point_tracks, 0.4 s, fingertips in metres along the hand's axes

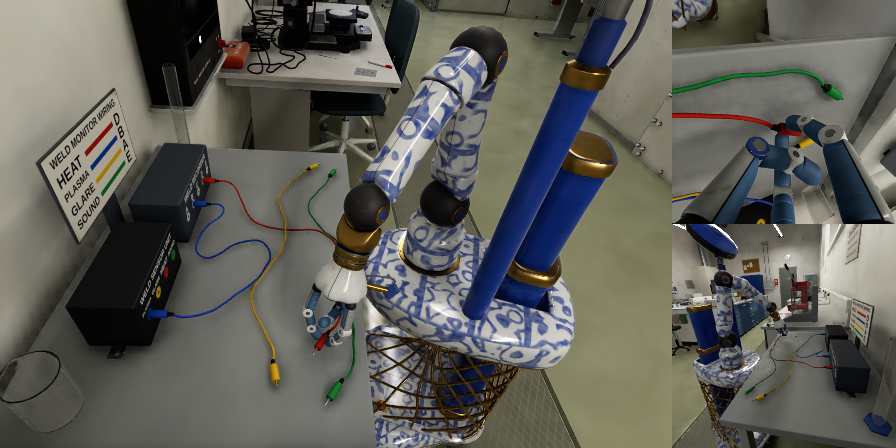R -19 200 703, -27 91 32, -45 18 -88, 20, tips 0 28 102, 13 3 148, -12 4 147. Base. Camera 650, 7 -76 -65
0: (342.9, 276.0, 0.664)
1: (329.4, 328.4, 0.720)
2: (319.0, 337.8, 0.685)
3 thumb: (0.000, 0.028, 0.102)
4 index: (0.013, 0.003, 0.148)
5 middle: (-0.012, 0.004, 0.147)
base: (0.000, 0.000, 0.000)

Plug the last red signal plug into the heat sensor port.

0: (323.4, 248.3, 0.652)
1: (305.9, 303.2, 0.705)
2: (296.7, 306.9, 0.685)
4 index: (0.001, 0.001, 0.143)
5 middle: (-0.001, 0.001, 0.143)
